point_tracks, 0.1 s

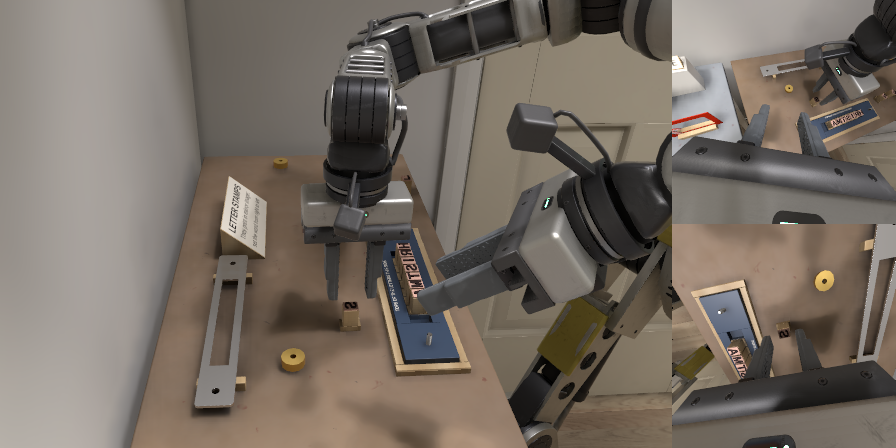R 18 70 675, -3 86 51, -99 4 -12, 32. L 89 47 487, -69 40 61, 43 -46 78, 40. Base. Camera 468, 2 -86 -51
0: (355.5, 190.9, 0.614)
1: (373.5, 283.9, 0.678)
2: (327.7, 286.2, 0.672)
10: (582.8, 222.1, 0.414)
11: (454.6, 261.8, 0.510)
12: (433.5, 301.4, 0.463)
base: (0.000, 0.000, 0.000)

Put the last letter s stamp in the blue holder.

0: (347.1, 161.2, 0.628)
1: (369.1, 254.9, 0.693)
2: (317.3, 257.2, 0.686)
10: (514.0, 241.8, 0.449)
11: (428.6, 266.8, 0.560)
12: (389.1, 295.4, 0.522)
